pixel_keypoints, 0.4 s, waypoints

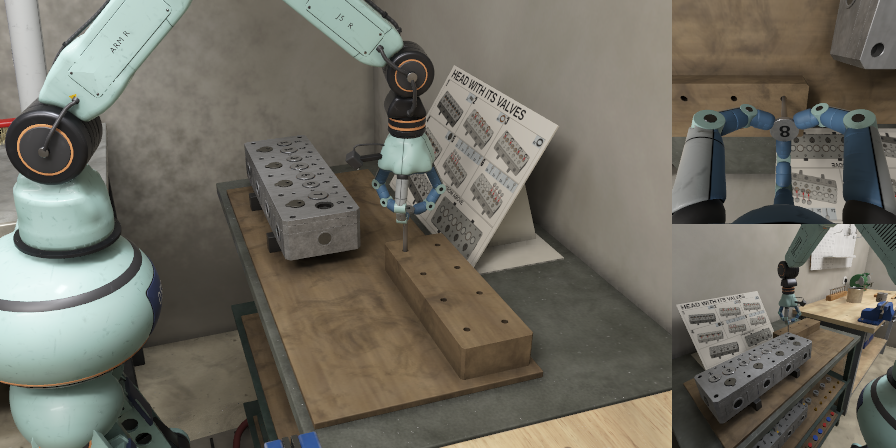R 118 -14 1219, 3 89 46, 24 -45 86, 23, tips 0 -19 131, 18 10 131, -17 9 131. Base. Camera 681, -4 -89 -45

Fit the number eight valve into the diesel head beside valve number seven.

R556291467554403474557393464t500516489i477488483m523488481 B500500500
